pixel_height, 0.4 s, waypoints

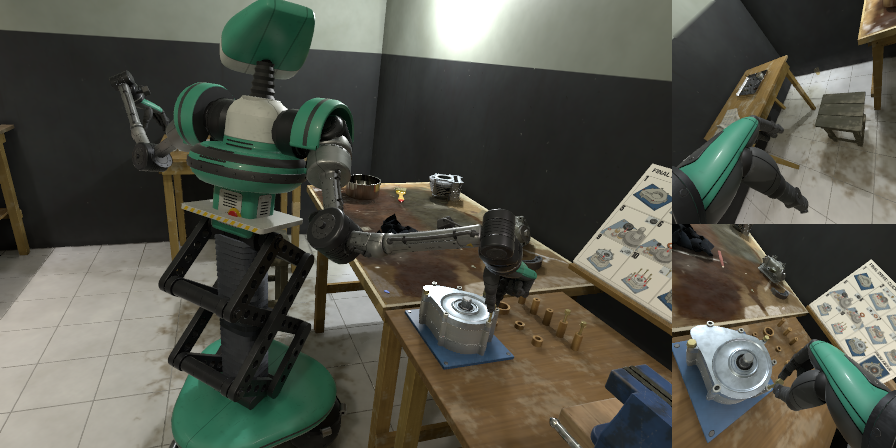R 338 447 693, 3 100 4, 69 -5 72, 0, tips 16 37 124, 16 58 125, 6 45 63, -10 43 56, -22 42 51. L -686 355 1649, 0 100 0, -50 0 -86, 96, tips 15 12 123, 21 -106 124, 4 -106 125, -13 -107 122, -28 -104 102. Base. Camera 581, 2 39 92, 100 -6 0

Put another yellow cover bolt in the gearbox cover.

R491314107499500500500t500509497i502491497m500500500r500500500l500500500 L155131227500500500500 B500500500
